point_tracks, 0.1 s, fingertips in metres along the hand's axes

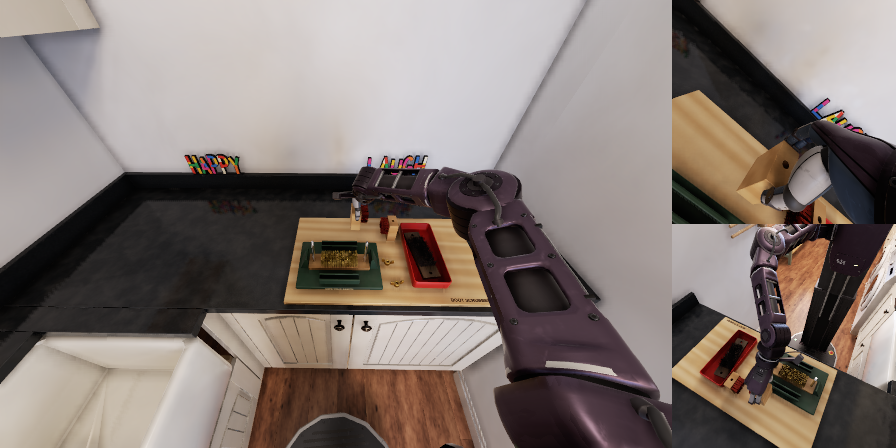R 68 -42 734, 1 71 70, 2 -70 71, 49, tips 13 10 105, 20 71 105, 5 71 105, -8 34 49, -18 33 45. Camera 622, 0 -71 -70
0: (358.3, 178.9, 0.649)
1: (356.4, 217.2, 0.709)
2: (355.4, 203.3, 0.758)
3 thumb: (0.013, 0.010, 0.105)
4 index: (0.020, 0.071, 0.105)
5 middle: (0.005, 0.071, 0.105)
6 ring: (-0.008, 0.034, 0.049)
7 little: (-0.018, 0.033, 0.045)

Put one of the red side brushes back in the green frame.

0: (351.0, 170.5, 0.605)
1: (349.6, 210.6, 0.670)
2: (349.1, 199.2, 0.709)
3 thumb: (0.016, 0.047, 0.093)
4 index: (0.019, 0.050, 0.102)
5 middle: (0.005, 0.051, 0.100)
6 ring: (-0.008, 0.035, 0.048)
7 little: (-0.018, 0.033, 0.044)
